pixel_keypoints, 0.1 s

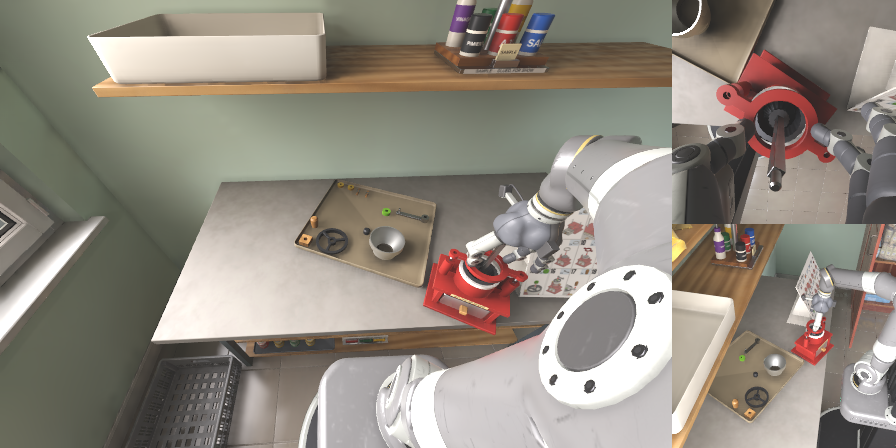R 374 82 574, 0 59 81, 100 -6 4, 66, tips 0 -46 176, 30 95 176, 0 43 178, -30 94 177. Base. Camera 1503, 0 -68 -73

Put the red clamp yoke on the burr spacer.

R686509506640552506668550505t500521496i500500500m500469492r500500500 B500500500
